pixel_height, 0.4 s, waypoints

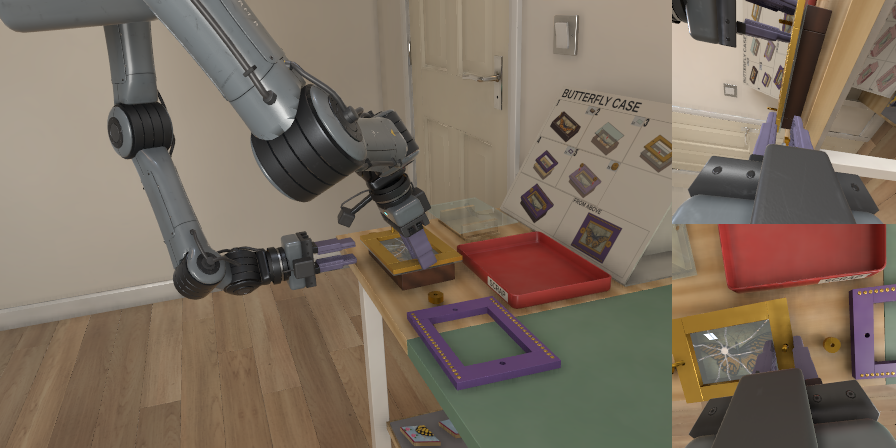R 113 422 950, 35 93 10, 29 0 -96, 27. L -16 441 1044, 96 0 28, 0 100 0, 22. Base. Camera 474, -3 35 94, 100 9 0

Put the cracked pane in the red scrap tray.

R421242076500500500473
